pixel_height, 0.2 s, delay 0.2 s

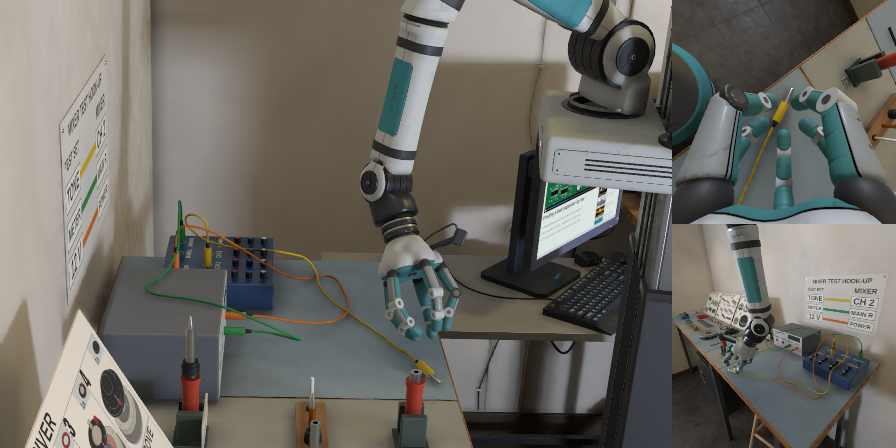R 184 783 1572, 29 75 -60, -96 21 -20, 36, tips 0 -26 146, 24 -8 147, 15 21 146, -15 21 146, -25 -8 147. Camera 853, 2 36 93, 100 -5 0

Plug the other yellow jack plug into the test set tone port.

R422345042502500502501t500500500i500500500m499500500r500500500l500500500
